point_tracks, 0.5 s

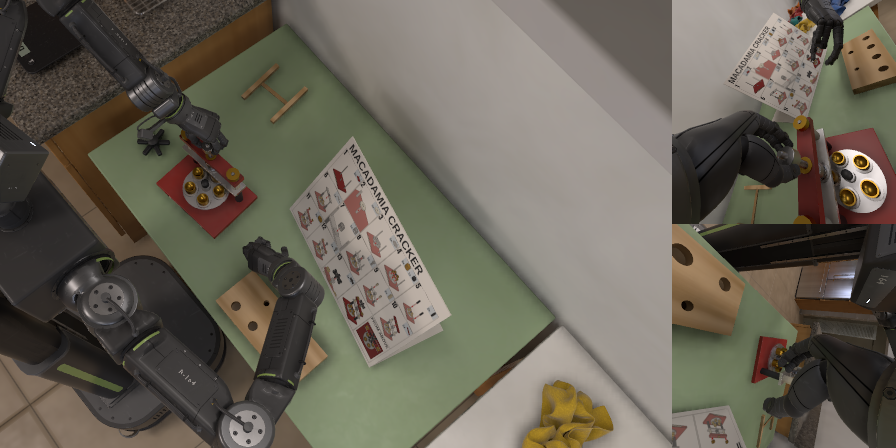R -140 54 1452, 12 -42 90, -99 -8 10, 44, tips 13 11 104, 20 67 106, 5 68 106, -8 34 55, -18 32 50. L -278 -168 1473, -5 32 94, -97 -25 3, 21, tips 13 -23 104, 20 -56 105, 5 -57 105, -8 -34 50, -18 -34 44. Base. Camera 1550, 4 -33 -94
0: (256.4, 275.9, 1.344)
1: (284.0, 249.5, 1.449)
2: (254.3, 247.0, 1.455)
3: (0.013, 0.011, 0.104)
4: (0.020, 0.067, 0.106)
5: (0.005, 0.068, 0.106)
6: (-0.008, 0.034, 0.055)
7: (-0.018, 0.032, 0.050)
10: (198.8, 119.4, 1.360)
11: (197.3, 143.0, 1.474)
12: (215.5, 147.7, 1.472)
13: (0.013, -0.023, 0.104)
14: (0.020, -0.056, 0.105)
15: (0.005, -0.057, 0.105)
16: (-0.008, -0.034, 0.050)
17: (-0.018, -0.034, 0.044)
base: (0.000, 0.000, 0.000)

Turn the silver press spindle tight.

0: (256.1, 275.9, 1.344)
1: (283.8, 249.4, 1.449)
2: (254.1, 247.0, 1.455)
3: (0.012, 0.011, 0.104)
6: (-0.009, 0.034, 0.054)
10: (198.8, 118.6, 1.361)
11: (203.5, 140.2, 1.477)
12: (210.2, 149.2, 1.471)
13: (0.013, -0.037, 0.100)
14: (0.019, -0.048, 0.103)
15: (0.005, -0.049, 0.102)
16: (-0.008, -0.035, 0.048)
17: (-0.018, -0.035, 0.044)
